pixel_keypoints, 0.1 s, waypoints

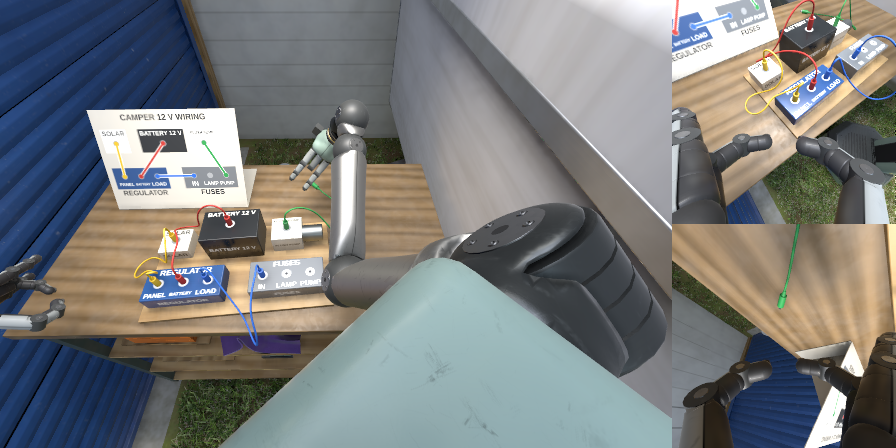R -59 -194 822, -41 19 89, -50 77 -40, 24, tips 0 -22 129, 23 101 131, 0 20 131, -23 102 129. L -536 138 526, 43 -3 90, 79 49 -36, 24, tips 0 22 129, 23 -99 133, 0 -20 131, -23 -103 129. Base. Head -41 52. Camera 682, 0 -61 -79

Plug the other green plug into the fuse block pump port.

R497406620484425599476430600t500500500i500503497m500500500r500500500 L130637501230616498218594502t500501501i500496496m500500500r500500500 B500500500 E501500
